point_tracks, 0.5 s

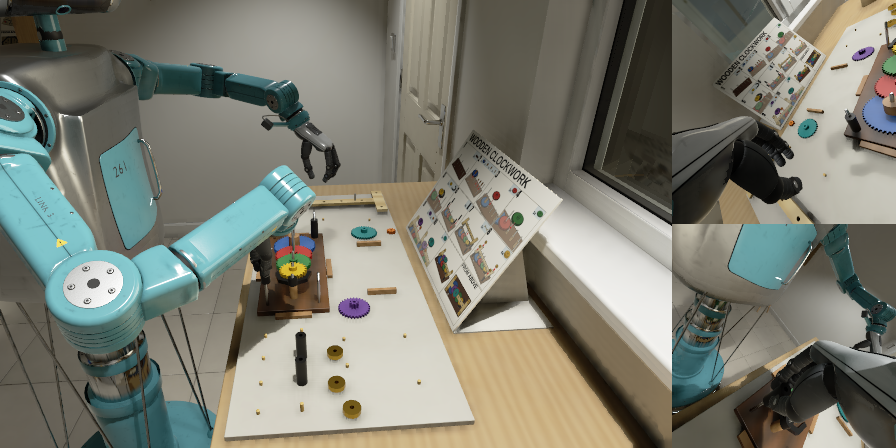R -135 79 847, -3 86 51, -41 -48 78, 8, tips 15 34 124, 24 55 126, 6 59 125. L -45 -129 1207, 1 89 45, -93 -15 32, 26, tips 15 -26 124, 24 -67 126, 6 -68 125. Base. Camera 564, -1 -89 -45
0: (258.2, 208.9, 0.785)
1: (264.2, 269.6, 0.836)
2: (260.0, 261.4, 0.857)
3: (0.015, 0.034, 0.124)
4: (0.024, 0.055, 0.126)
5: (0.006, 0.059, 0.125)
10: (316.8, 129.5, 1.153)
11: (310.1, 173.2, 1.215)
12: (326.2, 175.2, 1.200)
13: (0.015, -0.026, 0.124)
14: (0.024, -0.067, 0.126)
15: (0.006, -0.068, 0.125)
base: (0.000, 0.000, 0.000)

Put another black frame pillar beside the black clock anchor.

0: (257.9, 211.0, 0.788)
1: (263.4, 270.3, 0.841)
2: (260.4, 264.4, 0.857)
3: (0.017, 0.047, 0.120)
4: (0.022, 0.046, 0.122)
5: (0.006, 0.052, 0.122)
10: (316.9, 129.6, 1.153)
11: (310.1, 173.2, 1.215)
12: (326.3, 175.3, 1.199)
14: (0.024, -0.068, 0.125)
